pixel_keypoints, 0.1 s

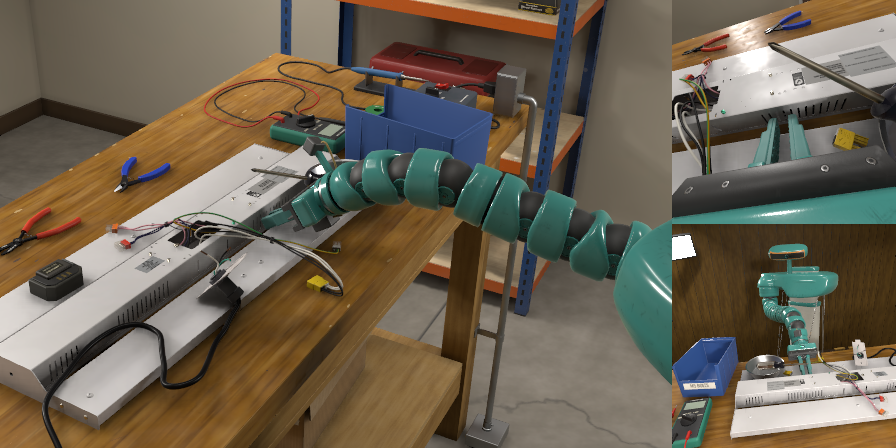R -104 -9 1592, -74 28 61, 48 -41 78, 14. Camera 808, 3 -87 -49

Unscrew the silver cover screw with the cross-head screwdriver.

R493463499438505502446495499
